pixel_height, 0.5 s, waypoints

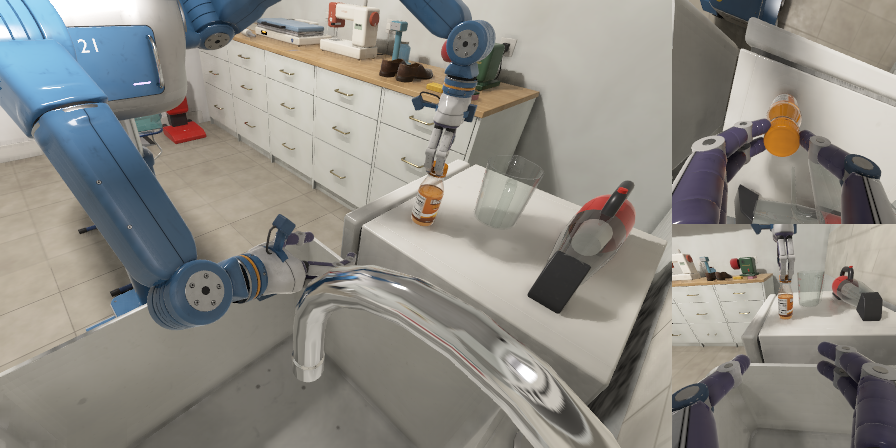R 6 364 421, 64 29 71, 74 1 -67, 74, tips 0 -46 146, 12 45 147, -12 45 147. L 243 314 670, -1 100 -2, 51 2 86, 30, tips 0 23 145, 12 -22 146, -12 -25 146. Camera 469, 4 59 81, 100 -6 0

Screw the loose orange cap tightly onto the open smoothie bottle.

R338246097500500499501t500500500i500501500m500501500 L420159190500500500486t500472487i500522492m500524492
